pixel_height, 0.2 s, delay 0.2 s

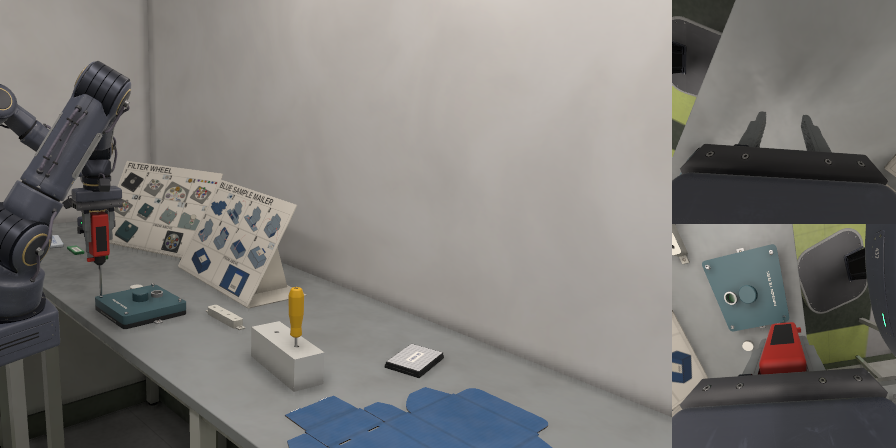R -577 456 1651, 0 100 -1, -81 -1 -59, 42. L -659 574 1873, 0 100 0, 30 0 95, 50. Base. Camera 651, 1 24 97, 100 -4 0

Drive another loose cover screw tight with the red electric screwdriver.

R097233200501500500486 L097254077 B500500500
